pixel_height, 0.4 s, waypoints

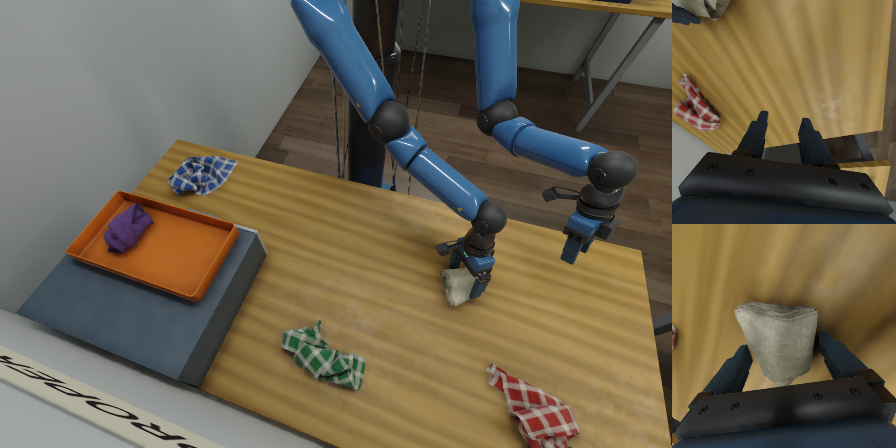R 318 854 359, -1 97 -23, -28 22 93, 94. L 536 713 363, 11 95 -29, 82 8 57, 44. Base. Camera 885, -3 84 54, 100 4 0

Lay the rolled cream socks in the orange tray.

R463279026500500500488 L574251173 B500500500
